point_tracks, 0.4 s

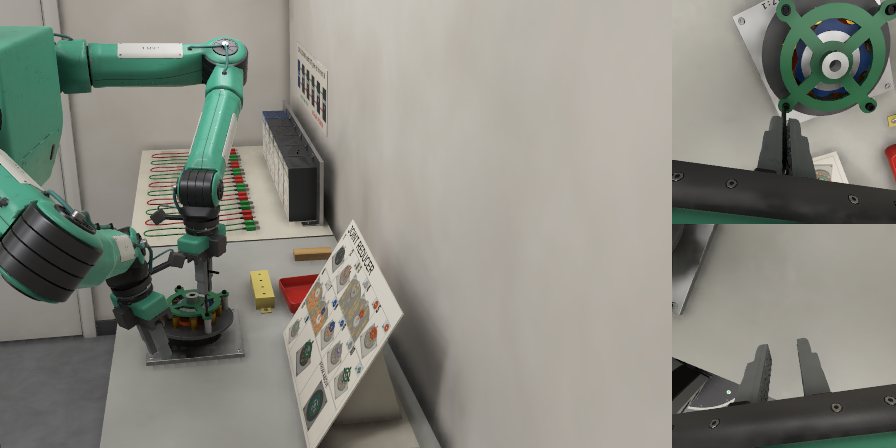R -320 226 1378, 22 86 45, 73 16 -67, 26. L -266 126 1545, -2 93 36, 37 -33 87, 5. Base. Camera 843, 1 -93 -37
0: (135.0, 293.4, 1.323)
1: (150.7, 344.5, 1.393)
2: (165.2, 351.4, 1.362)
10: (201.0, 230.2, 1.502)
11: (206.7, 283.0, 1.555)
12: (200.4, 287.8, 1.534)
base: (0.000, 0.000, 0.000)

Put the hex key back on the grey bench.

0: (128.3, 285.2, 1.368)
1: (171.5, 317.2, 1.451)
2: (183.4, 320.0, 1.416)
10: (208.5, 230.2, 1.497)
11: (203.5, 286.7, 1.533)
12: (203.5, 289.9, 1.513)
